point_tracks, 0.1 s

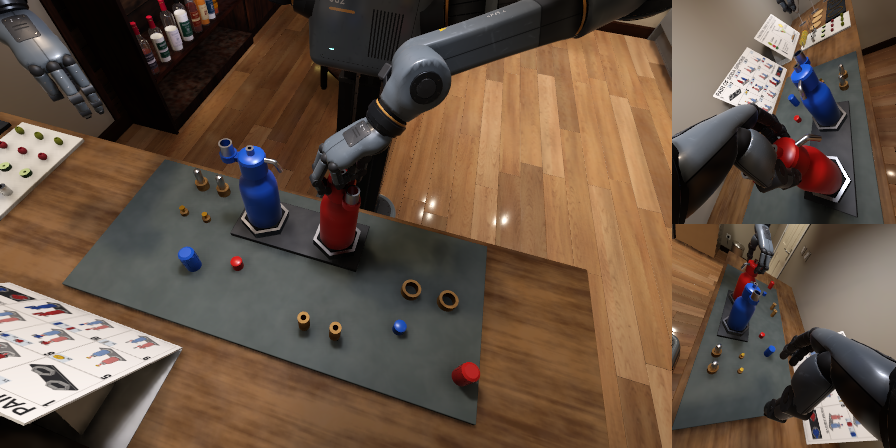R -461 -231 608, -4 56 83, 68 62 -39, 68, tips 17 4 123, 27 89 125, 6 89 124, -13 40 67. L 9 -81 619, -3 56 83, 94 -26 22, 45, tips 18 -15 124, 26 -76 125, 6 -76 125, -13 -42 57. Base. Camera 704, 4 -55 -83
0: (33.4, 26.5, 0.508)
1: (71.1, 84.3, 0.625)
2: (89.9, 107.6, 0.591)
3: (0.017, 0.004, 0.123)
4: (0.027, 0.089, 0.125)
5: (0.006, 0.089, 0.124)
6: (-0.013, 0.040, 0.067)
10: (343.3, 127.1, 0.520)
11: (356.2, 175.0, 0.626)
12: (323.3, 183.3, 0.612)
13: (0.018, -0.015, 0.124)
14: (0.026, -0.076, 0.125)
15: (0.006, -0.076, 0.125)
16: (-0.013, -0.042, 0.057)
base: (0.000, 0.000, 0.000)

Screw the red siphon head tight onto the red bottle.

0: (33.4, 26.8, 0.508)
1: (71.1, 84.6, 0.624)
2: (89.9, 107.9, 0.591)
3: (0.017, 0.005, 0.123)
10: (344.1, 128.3, 0.520)
11: (353.7, 179.9, 0.621)
12: (326.6, 179.6, 0.619)
13: (0.019, -0.045, 0.117)
14: (0.025, -0.060, 0.122)
15: (0.006, -0.060, 0.120)
base: (0.000, 0.000, 0.001)
